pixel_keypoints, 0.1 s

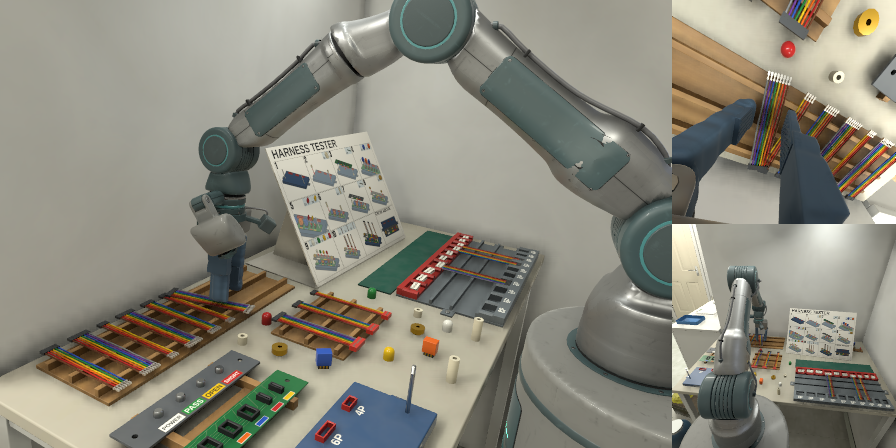R -200 120 918, -11 97 22, -25 18 -95, 36. Base. Camera 466, 8 -95 -31

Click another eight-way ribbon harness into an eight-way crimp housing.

R388502500393595500377610500 B500500500
